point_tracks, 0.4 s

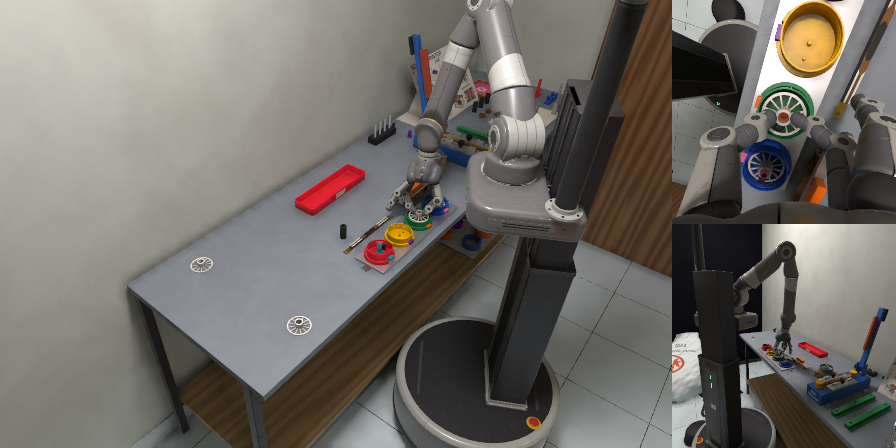R 281 -51 1797, -7 90 42, -91 -23 35, 18, tips 0 -22 176, 30 95 176, 0 19 177, -30 95 176. Base. Camera 1949, 0 -78 -62
0: (423.4, 174.2, 1.747)
1: (424.0, 209.1, 1.791)
2: (413.2, 206.6, 1.804)
3: (0.000, -0.022, 0.176)
4: (0.030, 0.095, 0.176)
5: (0.000, 0.019, 0.177)
6: (-0.030, 0.095, 0.176)
base: (0.000, 0.000, 0.000)

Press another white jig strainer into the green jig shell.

0: (422.8, 179.6, 1.758)
1: (421.3, 213.6, 1.805)
2: (414.7, 212.1, 1.813)
3: (0.000, -0.013, 0.172)
5: (0.000, 0.006, 0.173)
